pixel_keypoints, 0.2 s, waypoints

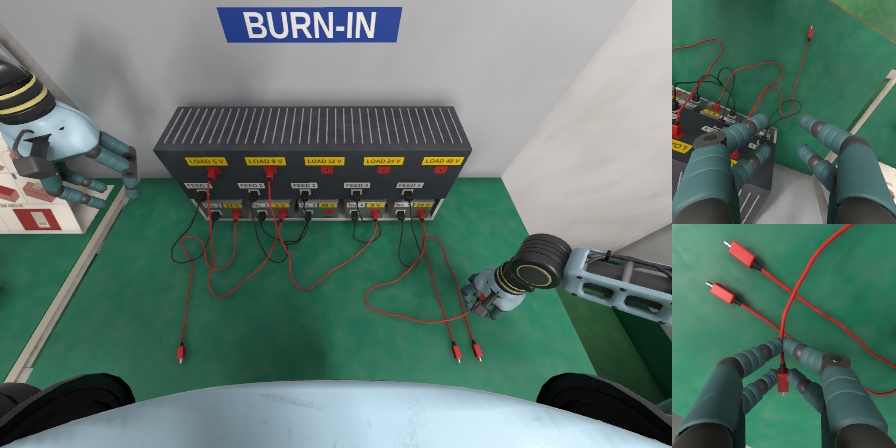R 329 181 594, 0 55 83, -64 -64 42, 0, tips 19 -6 130, 19 5 131, -19 10 130, -19 -12 130. L -349 -56 399, 0 55 83, -91 35 -23, 28, tips 18 22 131, 19 -22 131, -19 -22 131, -19 22 131. Base. Head 0 57. Camera 651, 0 -55 -84

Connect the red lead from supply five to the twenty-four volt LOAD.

R654563478632599483623590482t500540463i500452435m500452441r500550443 L205344501259454499297437502i500500500m500500500r500500500 B500500500
